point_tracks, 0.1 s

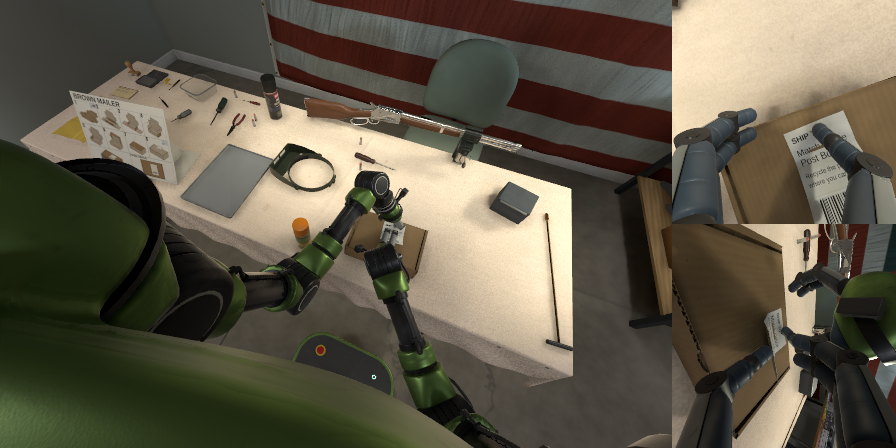R 170 49 840, 32 -45 83, 17 -84 -52, 22, tips 0 -21 146, 12 17 146, -12 17 147. L 184 -25 923, 16 16 97, 68 70 -23, 61, tips 0 40 146, 12 -38 146, -12 -37 146. Base. Head 24 60. Camera 1627, 0 -50 -87
0: (381.1, 259.1, 0.740)
1: (385.9, 243.2, 0.850)
2: (389.4, 232.8, 0.829)
3: (0.000, -0.021, 0.146)
4: (0.012, 0.017, 0.146)
5: (-0.012, 0.017, 0.147)
10: (388.1, 208.7, 0.806)
11: (395.2, 223.9, 0.914)
12: (378.7, 208.2, 0.932)
13: (0.000, 0.040, 0.146)
14: (0.012, -0.038, 0.146)
15: (-0.012, -0.037, 0.146)
base: (0.000, 0.000, 0.000)
head: (0.420, 1.048)

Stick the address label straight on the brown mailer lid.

0: (381.8, 257.7, 0.742)
1: (386.6, 241.7, 0.852)
2: (389.8, 232.2, 0.833)
3: (0.000, -0.018, 0.145)
5: (-0.012, 0.017, 0.146)
10: (388.4, 208.7, 0.806)
11: (395.6, 224.1, 0.914)
12: (378.6, 207.8, 0.933)
13: (0.000, 0.043, 0.147)
14: (0.012, -0.037, 0.146)
head: (0.417, 1.048)
